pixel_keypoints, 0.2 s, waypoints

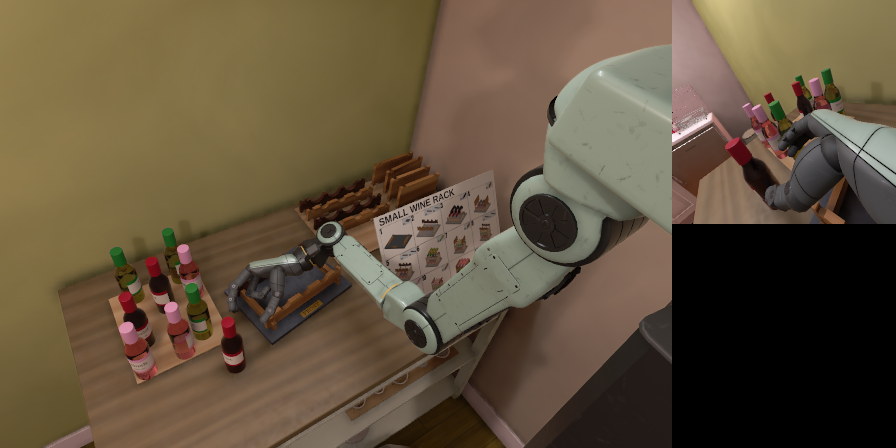R -203 203 1045, -35 91 -23, -93 -30 23, 60, tips 19 17 149, 31 95 150, 8 96 150, -13 48 79. Base. Camera 1012, 6 -71 -70

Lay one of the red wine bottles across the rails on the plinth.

R432564499428644497396624500t500500500i500500500m500500500r500500500 B500500500
